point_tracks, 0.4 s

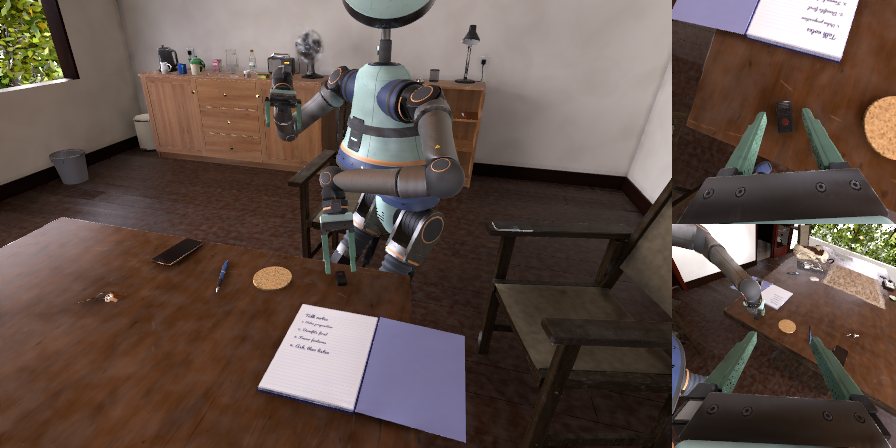R -156 -300 1187, 10 81 -57, -98 -2 -20, 80. L 12 112 1006, 9 99 -6, -99 8 -11, 52. Camera 608, 0 -88 -47
0: (282.0, 97.2, 1.255)
1: (299.5, 123.8, 1.197)
2: (265.8, 121.3, 1.177)
10: (335.5, 220.0, 1.013)
11: (325.5, 268.5, 1.002)
12: (353.8, 265.8, 1.010)

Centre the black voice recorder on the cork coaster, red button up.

0: (282.0, 97.2, 1.255)
1: (299.5, 123.8, 1.197)
2: (265.9, 121.4, 1.177)
10: (335.5, 225.7, 1.018)
11: (328.0, 273.7, 1.007)
12: (351.2, 271.5, 1.014)
